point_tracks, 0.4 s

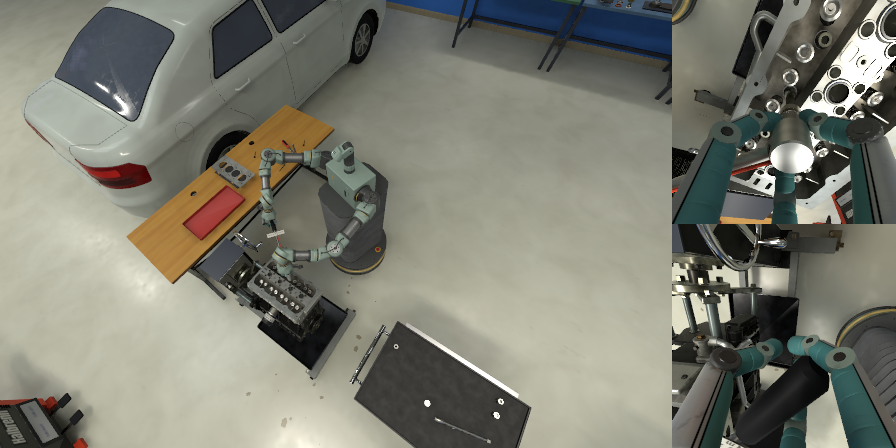R -440 6 1878, -9 63 77, 88 -31 37, 15, tips 0 -10 147, 12 6 148, -3 23 145. L -285 299 1650, 0 58 81, 42 74 -53, 15, tips 0 24 146, 12 -4 146, -9 -4 145. Base. Camera 2515, -9 -49 -87
0: (267.8, 212.1, 1.786)
1: (266.9, 224.8, 1.872)
2: (272.0, 223.1, 1.885)
3: (0.000, -0.010, 0.147)
4: (0.012, 0.006, 0.148)
5: (-0.003, 0.023, 0.145)
10: (283.7, 264.3, 1.553)
11: (287.7, 276.2, 1.641)
12: (285.7, 271.3, 1.659)
13: (0.000, 0.024, 0.146)
14: (0.012, -0.004, 0.146)
15: (-0.009, -0.004, 0.145)
base: (0.000, 0.000, 0.000)

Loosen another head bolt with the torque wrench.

0: (252.7, 217.1, 1.758)
1: (252.6, 230.2, 1.841)
2: (257.5, 227.9, 1.857)
3: (0.000, -0.010, 0.146)
4: (0.003, 0.009, 0.145)
5: (0.007, -0.031, 0.123)
10: (283.4, 264.6, 1.551)
11: (288.4, 277.0, 1.638)
12: (284.3, 271.2, 1.659)
13: (-0.001, -0.011, 0.124)
14: (-0.018, 0.016, 0.119)
15: (0.019, 0.023, 0.114)
